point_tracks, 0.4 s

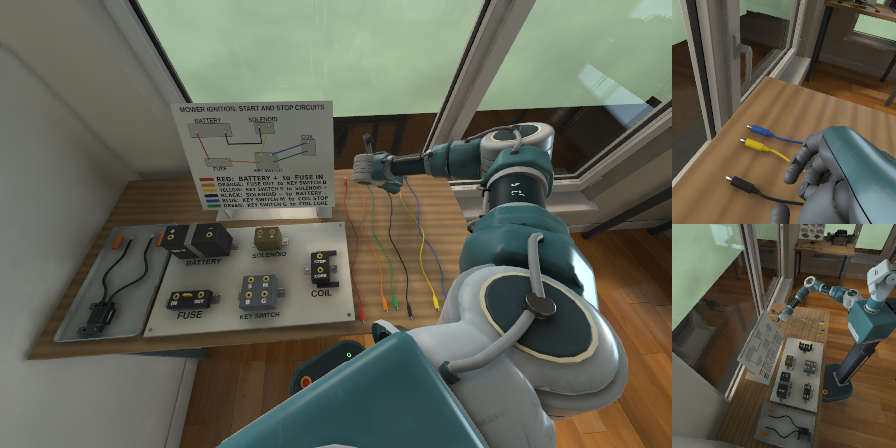R 177 -149 812, -4 11 99, 100 -7 4, 10, tips 17 29 106, 18 65 107, 6 44 74, -10 40 66, -22 39 60. Base. Head -29 57. Camera 645, 0 -54 -84
0: (393.7, 170.7, 0.693)
1: (379.8, 182.1, 0.812)
2: (388.0, 181.6, 0.813)
3: (0.017, 0.029, 0.106)
4: (0.018, 0.065, 0.107)
5: (0.006, 0.044, 0.074)
6: (-0.010, 0.040, 0.066)
7: (-0.022, 0.039, 0.060)
base: (0.000, 0.000, 0.000)
head: (-0.499, 1.001)

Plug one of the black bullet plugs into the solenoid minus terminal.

0: (393.1, 168.7, 0.716)
1: (381.0, 180.0, 0.835)
2: (387.2, 179.7, 0.836)
3: (0.017, 0.031, 0.106)
4: (0.018, 0.063, 0.107)
5: (0.006, 0.044, 0.073)
6: (-0.010, 0.039, 0.066)
7: (-0.021, 0.039, 0.060)
head: (-0.498, 1.000)
